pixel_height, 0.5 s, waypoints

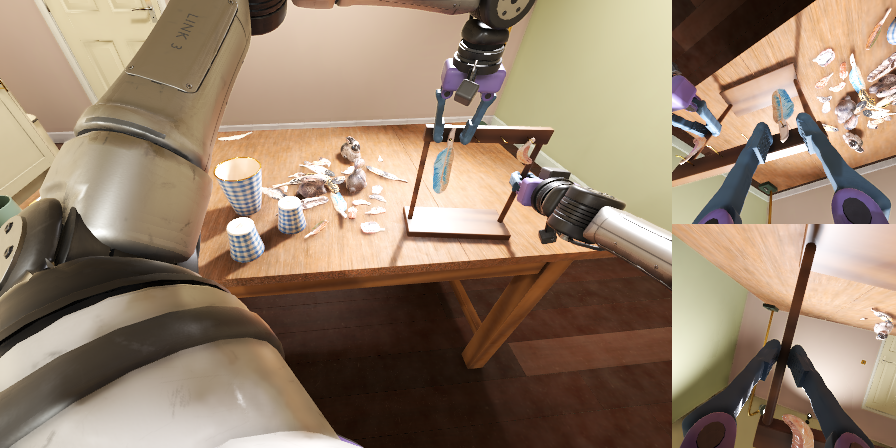R 403 339 517, 17 33 93, -98 0 18, 11. L 218 230 508, 3 99 15, -99 0 16, 32. Camera 482, 0 67 74, 100 0 0

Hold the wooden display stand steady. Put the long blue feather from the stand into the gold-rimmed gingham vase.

R522179143500500500489 L448128250512500498500
